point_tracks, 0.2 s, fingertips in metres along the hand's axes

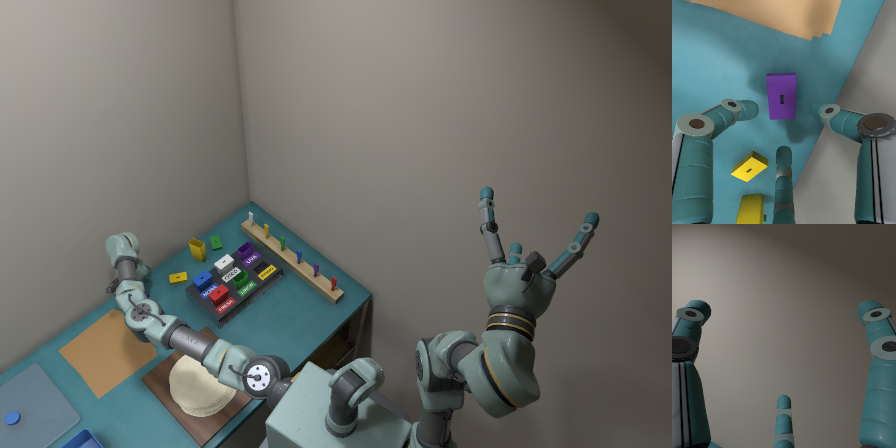R 284 0 749, 33 -81 48, 84 49 24, 142, tips 0 -82 147, 71 41 147, -71 41 147. L -654 213 1693, -11 62 78, -99 -4 -10, 57, tips 0 37 147, 32 -18 147, -32 -18 146. Base. Camera 1533, 7 -64 -76
0: (515.5, 294.9, 0.691)
1: (486.3, 195.1, 0.729)
2: (569.3, 249.0, 0.768)
3 thumb: (0.000, -0.082, 0.147)
4 index: (0.071, 0.041, 0.147)
5 middle: (-0.071, 0.041, 0.147)
10: (129.8, 267.4, 1.599)
11: (125.2, 287.0, 1.689)
12: (149.3, 287.5, 1.697)
13 thumb: (0.000, 0.037, 0.147)
14 index: (0.032, -0.018, 0.147)
15 middle: (-0.032, -0.018, 0.146)
base: (0.000, 0.000, 0.000)

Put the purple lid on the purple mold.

0: (515.6, 295.2, 0.691)
1: (486.5, 195.3, 0.729)
2: (569.5, 249.2, 0.768)
10: (130.3, 268.2, 1.603)
11: (125.4, 287.9, 1.692)
12: (149.7, 288.2, 1.701)
13 thumb: (0.000, 0.037, 0.146)
14 index: (0.032, -0.018, 0.146)
15 middle: (-0.032, -0.019, 0.146)
